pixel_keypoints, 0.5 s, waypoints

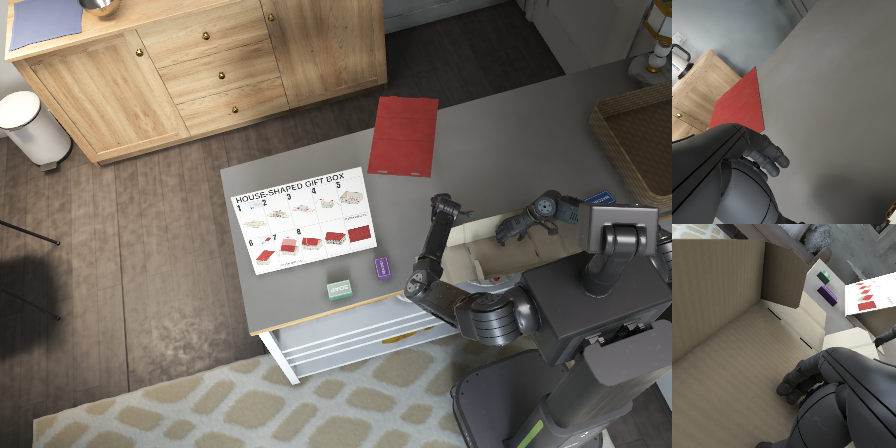R 576 55 1942, 12 50 86, -98 22 1, 44, tips 12 11 104, 18 68 105, 4 68 105, -11 68 102, -23 70 92. L 363 -38 1970, 12 50 86, 1 86 -50, 54, tips 13 -6 105, 18 -73 106, 3 -72 105, -11 -73 102, -23 -75 92. Base. Camera 2518, -12 -50 -86

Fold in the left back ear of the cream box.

R677499505684522504662531505t501500500i501505500m499503502r500500500l500499499 L611477507610522506608489508t500501499i500499500m500500500r500500501l500500500 B500500500
